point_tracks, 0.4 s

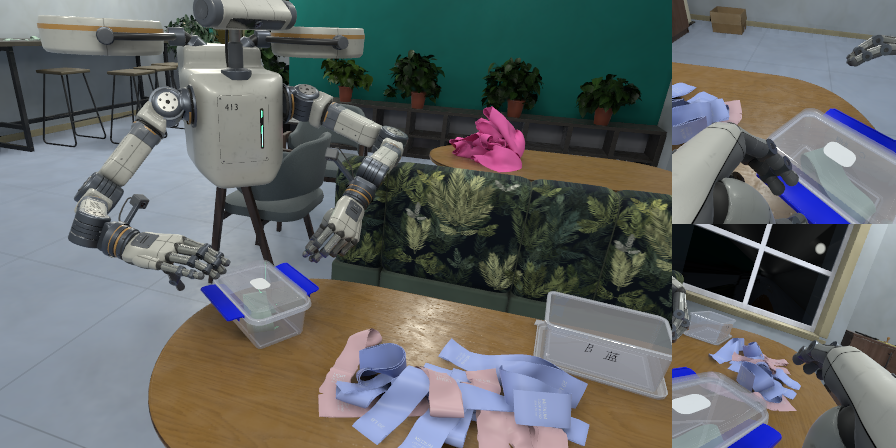R -244 99 860, 63 69 35, 71 -33 -62, 96, tips 14 -26 114, 22 121 115, 4 121 116, -12 122 112, -28 115 94. L -53 55 988, -67 70 25, -7 -40 91, 23, tips 15 -28 125, 23 -66 125, 6 -66 125, -10 -40 66, -21 -39 60. Camera 566, 4 -92 -39
0: (152.2, 232.1, 0.818)
1: (186.1, 284.8, 0.896)
2: (219.8, 268.6, 0.824)
3: (0.014, -0.026, 0.114)
4: (0.022, 0.121, 0.115)
5: (0.004, 0.121, 0.116)
6: (-0.012, 0.122, 0.112)
7: (-0.028, 0.115, 0.094)
10: (348.6, 208.7, 0.958)
11: (309.7, 244.4, 1.008)
12: (310.3, 253.6, 0.968)
13: (0.015, -0.028, 0.125)
14: (0.023, -0.066, 0.125)
15: (0.006, -0.066, 0.125)
16: (-0.010, -0.040, 0.066)
17: (-0.021, -0.039, 0.060)

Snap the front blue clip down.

0: (152.2, 232.1, 0.818)
1: (186.1, 284.9, 0.896)
2: (219.8, 268.6, 0.824)
3: (0.015, -0.027, 0.114)
4: (0.022, 0.122, 0.114)
7: (-0.028, 0.118, 0.091)
10: (348.6, 208.6, 0.958)
11: (309.6, 242.5, 1.016)
12: (310.4, 255.5, 0.960)
13: (0.067, -0.080, 0.093)
14: (0.027, -0.133, 0.107)
15: (0.005, -0.137, 0.115)
16: (-0.016, -0.088, 0.115)
17: (-0.029, -0.063, 0.096)
